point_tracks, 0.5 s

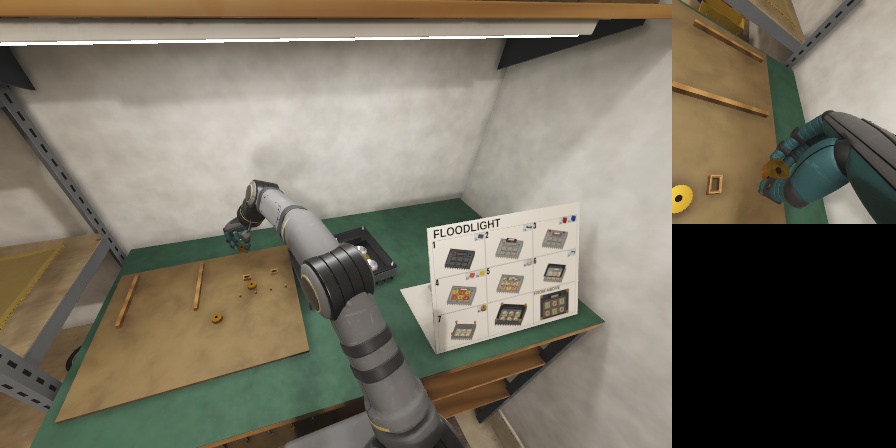R -268 66 731, 0 79 61, -93 -23 30, 18, tips 13 21 105, 18 51 105, 4 52 105. Base. Camera 618, 0 -79 -62
0: (229.0, 211.6, 0.657)
1: (245.4, 248.2, 0.725)
2: (234.4, 244.8, 0.737)
3: (0.013, 0.021, 0.105)
4: (0.018, 0.051, 0.105)
5: (0.004, 0.052, 0.105)
base: (0.000, 0.000, 0.000)

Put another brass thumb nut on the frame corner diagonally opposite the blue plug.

0: (280.7, 225.7, 0.606)
1: (290.9, 261.6, 0.679)
2: (282.1, 261.5, 0.680)
3: (0.014, 0.031, 0.102)
4: (0.017, 0.044, 0.103)
5: (0.004, 0.048, 0.104)
